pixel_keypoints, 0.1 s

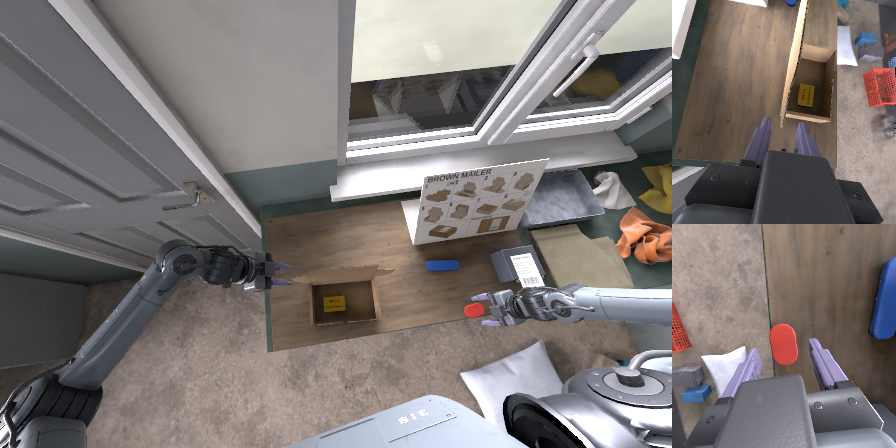R 492 289 851, -24 37 90, -27 -91 30, 69. L -146 149 730, 57 26 78, 9 92 -37, 36. Base. Head -17 69. Camera 963, 0 -36 -93

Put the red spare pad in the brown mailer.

R670623530646647527634608526 L415568500 B500500500
